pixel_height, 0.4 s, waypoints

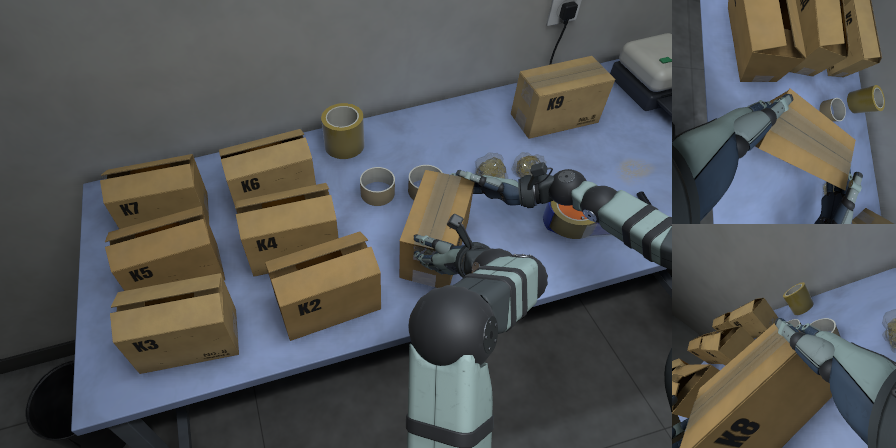R 196 843 728, -88 22 -43, -39 22 90, 30, tips 58 74 73, 27 113 88, 5 120 94, -18 114 89. L 153 808 629, 17 24 96, 63 -77 8, 30, tips 58 -74 73, 27 -112 89, 3 -121 93, -19 -113 90. Camera 970, -6 77 63, 100 7 0

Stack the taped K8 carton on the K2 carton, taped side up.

R463187182499497501484t500500500i499492508m500495505r501490507 L452210220504502498484t500500500i500503503m501513509r501507505
